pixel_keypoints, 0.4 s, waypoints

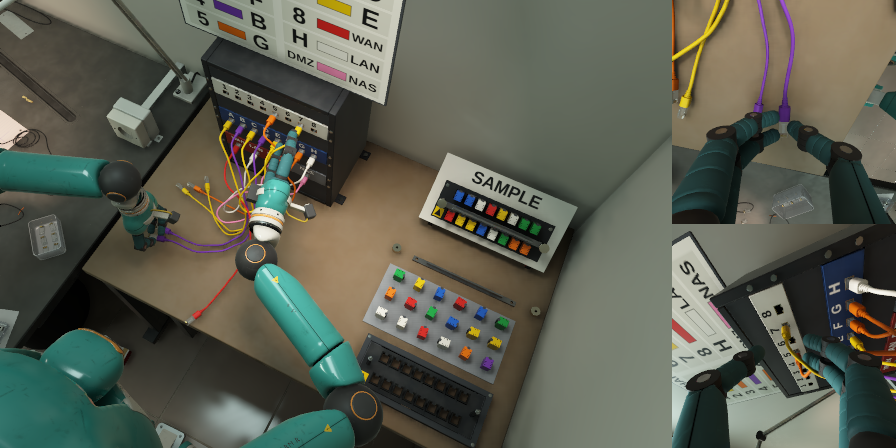R -91 -148 1043, 20 -90 39, -32 32 89, 41, tips 0 -30 146, 12 29 146, -12 29 147. L -395 24 1199, -5 43 90, -23 87 -43, 7, tips 0 12 145, 12 -13 146, -12 -12 147. Base. Camera 1171, 3 -43 -90

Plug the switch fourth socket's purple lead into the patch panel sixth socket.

R436474481450381501456410493t500499500i500500500m500500500 L321467432331512440339503437t500491497i500507498m500507498 B500500500
